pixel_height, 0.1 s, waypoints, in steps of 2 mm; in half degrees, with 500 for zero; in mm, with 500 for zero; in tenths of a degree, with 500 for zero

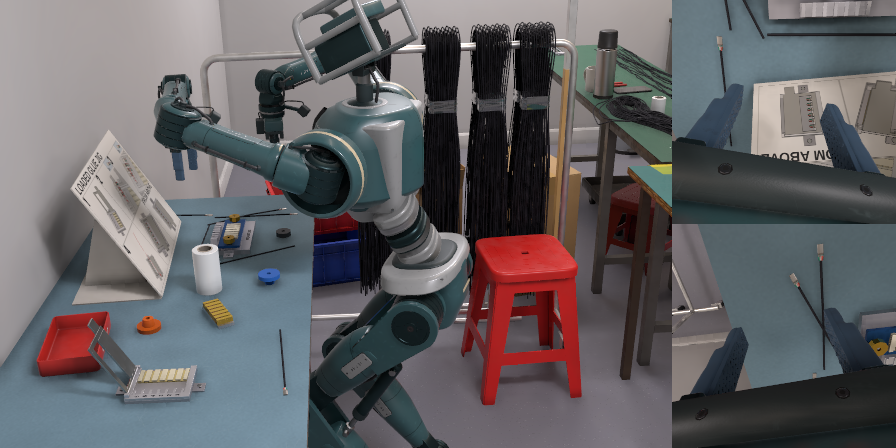R -187 681 2047, 0 100 0, 11 0 -99, 70. L -399 654 1912, 0 100 -1, -24 0 -97, 71. Base. Camera 1598, -2 39 92, 100 4 0

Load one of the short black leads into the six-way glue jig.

R274186425499463500451 L192184441500487501451 B499500500
